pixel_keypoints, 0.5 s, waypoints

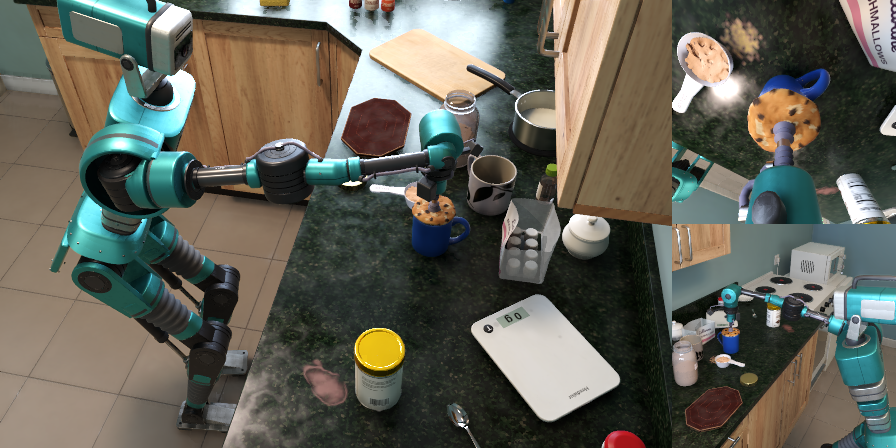R 192 -31 1284, 5 69 72, 74 46 -49, 0. Camera 1012, -3 -70 -72

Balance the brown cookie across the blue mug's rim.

R600407501584466509608486493
